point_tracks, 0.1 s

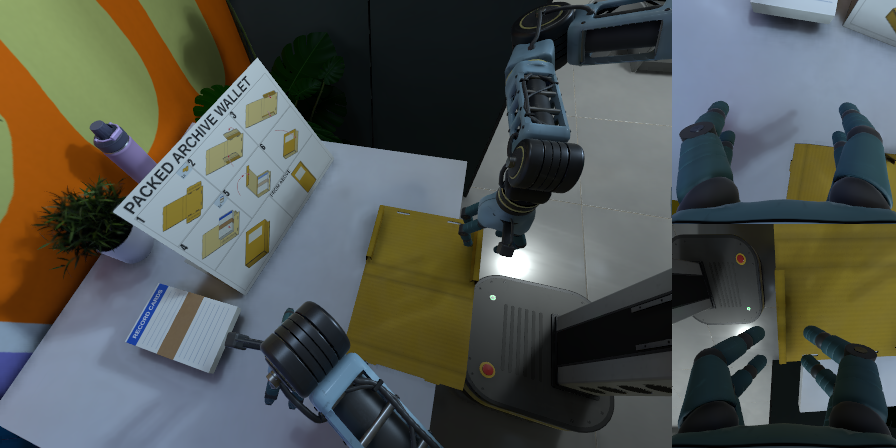R 294 25 605, 7 47 88, -95 -23 20, 39, tips 19 -27 130, 19 28 131, -19 28 131, -19 -28 131. L -73 215 500, -19 42 89, 16 -88 45, 112, tips 18 66 132, 19 -66 131, -19 -66 131, -19 66 131. Base. Camera 644, -13 -48 -87
0: (509.9, 204.2, 0.499)
1: (499.8, 239.5, 0.599)
2: (468.2, 232.3, 0.611)
3: (0.019, -0.027, 0.130)
4: (0.019, 0.028, 0.131)
5: (-0.019, 0.028, 0.131)
6: (-0.019, -0.028, 0.131)
10: (296.5, 350.8, 0.394)
11: (299.2, 313.6, 0.530)
12: (280.7, 400.3, 0.471)
13: (0.018, 0.066, 0.132)
14: (0.019, -0.066, 0.131)
15: (-0.019, -0.066, 0.131)
16: (-0.019, 0.066, 0.131)
base: (0.000, 0.000, 0.000)

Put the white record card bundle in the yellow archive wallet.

0: (510.9, 203.4, 0.499)
1: (500.5, 238.9, 0.599)
2: (468.9, 231.7, 0.611)
3: (0.019, -0.028, 0.130)
10: (297.6, 349.8, 0.393)
11: (299.9, 312.8, 0.529)
12: (281.4, 399.6, 0.470)
base: (0.018, 0.012, -0.015)
